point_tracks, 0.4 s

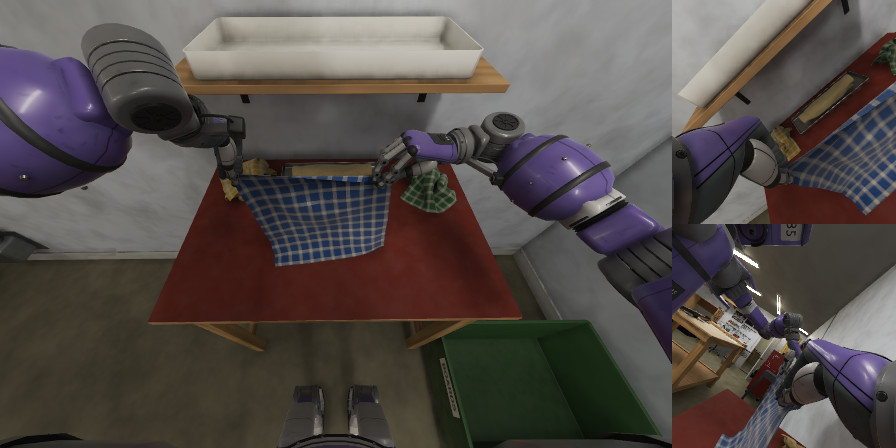R 91 -82 435, -71 51 48, -68 -32 -66, 0, tips 9 42 125, 18 48 125, 4 54 128, -13 47 122. L -193 -93 436, -10 63 77, 0 78 -63, 0, tips 13 -37 126, 17 -51 125, 5 -48 124, -12 -47 122. Base. Head 0 54. Camera 568, 0 -58 -81
0: (439.7, 137.9, 0.377)
1: (384.6, 183.1, 0.442)
2: (379.0, 178.6, 0.428)
3: (0.009, 0.042, 0.125)
4: (0.018, 0.048, 0.125)
5: (0.004, 0.054, 0.128)
6: (-0.013, 0.047, 0.122)
10: (216.9, 113.0, 0.343)
11: (234.3, 178.5, 0.430)
12: (237.2, 171.9, 0.442)
13: (0.013, -0.037, 0.126)
14: (0.017, -0.051, 0.125)
15: (0.005, -0.048, 0.124)
16: (-0.012, -0.047, 0.122)
base: (0.000, 0.000, 0.000)
head: (-0.001, 0.949)

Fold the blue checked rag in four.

0: (430.0, 138.1, 0.413)
1: (380.8, 178.1, 0.485)
2: (375.2, 173.6, 0.473)
3: (0.017, 0.069, 0.114)
4: (0.020, 0.034, 0.119)
5: (0.005, 0.042, 0.122)
10: (228.2, 118.0, 0.382)
11: (243.6, 174.1, 0.475)
12: (245.6, 167.5, 0.486)
13: (0.018, -0.065, 0.115)
14: (0.020, -0.035, 0.119)
15: (0.005, -0.043, 0.122)
head: (-0.002, 0.947)
